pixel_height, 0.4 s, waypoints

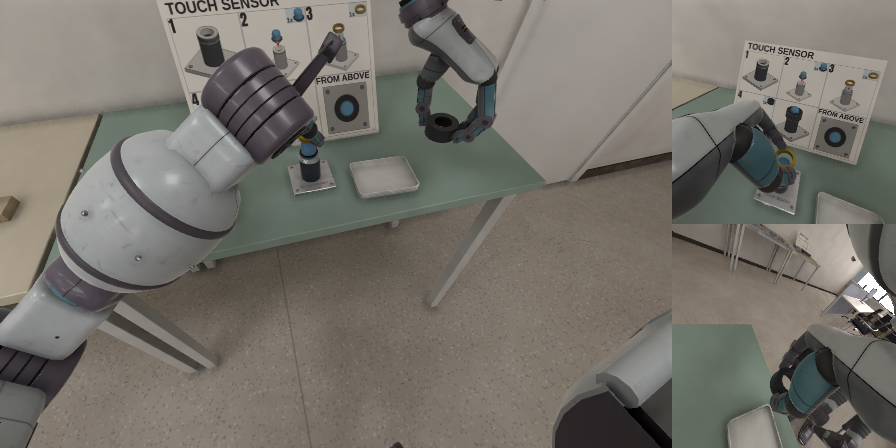R 190 295 450, 0 100 0, 85 0 -52, 44, tips 23 24 153, 29 88 154, 6 89 153. L -57 322 460, 41 80 45, 72 3 -70, 20, tips 22 -30 153, 23 -84 155, 8 -56 79. Base. Camera 441, 0 79 61, 100 0 0

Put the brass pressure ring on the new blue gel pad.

R443122146500500500485t500518496i500490498m500492498 L304134113500500500485t501492498i501509498m500501501 B500500500
